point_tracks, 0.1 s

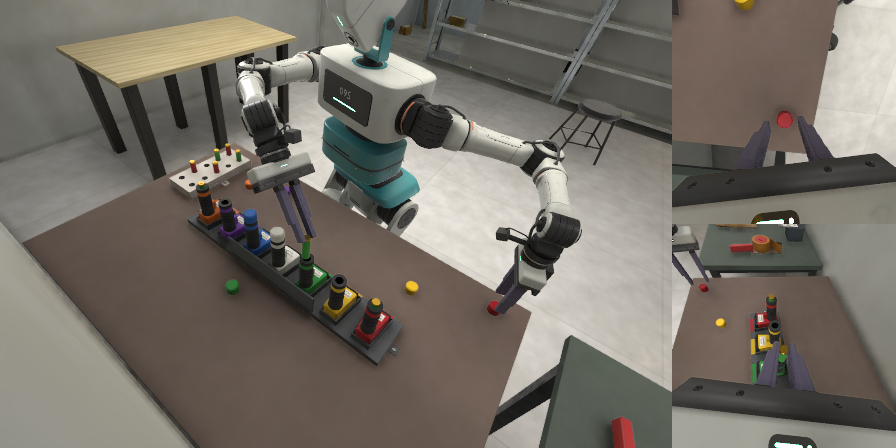R -66 23 709, 34 93 17, -79 38 -49, 16. L 428 195 849, -9 71 70, 38 -62 68, 50. Base. Camera 747, 9 -71 -70
0: (284.2, 181.1, 0.688)
1: (311.5, 230.5, 0.717)
2: (297.5, 237.1, 0.700)
10: (523.7, 270.1, 0.765)
11: (501.1, 288.0, 0.873)
12: (500.3, 309.3, 0.825)
base: (0.000, 0.000, 0.000)

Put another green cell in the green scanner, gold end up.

0: (285.2, 182.0, 0.691)
1: (309.3, 232.6, 0.716)
2: (301.4, 236.3, 0.706)
10: (521.5, 273.1, 0.774)
11: (499.3, 290.4, 0.882)
12: (498.4, 311.6, 0.834)
